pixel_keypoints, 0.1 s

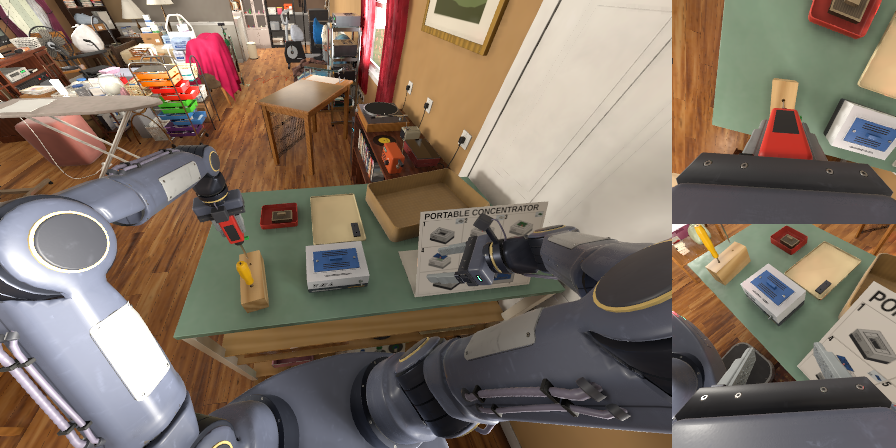R 258 101 563, -54 25 80, 55 -61 57, 84. L -297 17 647, 1 68 74, 94 -25 22, 42. Base. Camera 736, 0 -68 -74

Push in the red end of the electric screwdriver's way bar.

R653549500 L381463509406506505389512510
